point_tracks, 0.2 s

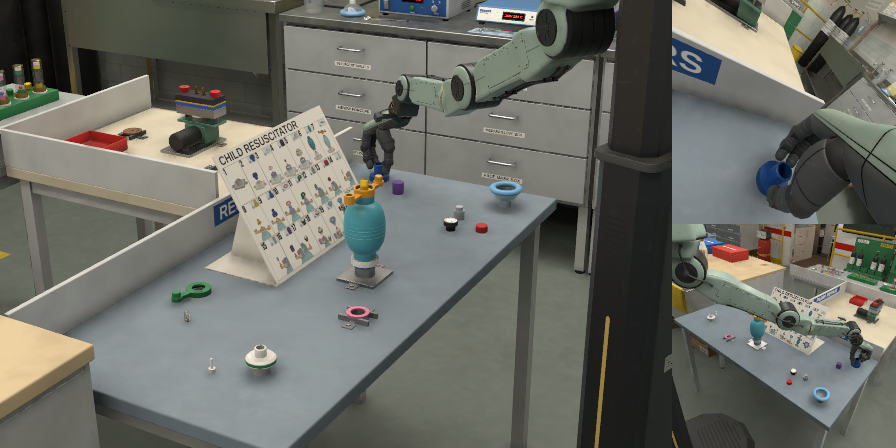R 114 -155 2809, 2 92 38, -52 -32 79, 38, tips 19 28 148, 30 84 150, 8 85 150, -13 48 80. Base. Camera 994, -2 -92 -39
0: (378.2, 119.9, 2.762)
1: (384.7, 166.9, 2.786)
2: (372.5, 160.9, 2.831)
3: (0.019, 0.028, 0.148)
4: (0.030, 0.084, 0.150)
5: (0.008, 0.085, 0.150)
6: (-0.013, 0.048, 0.080)
base: (0.000, 0.000, 0.000)

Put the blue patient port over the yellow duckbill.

0: (378.2, 121.0, 2.764)
1: (384.7, 167.9, 2.787)
2: (372.5, 161.8, 2.833)
5: (0.008, 0.084, 0.150)
6: (-0.013, 0.048, 0.079)
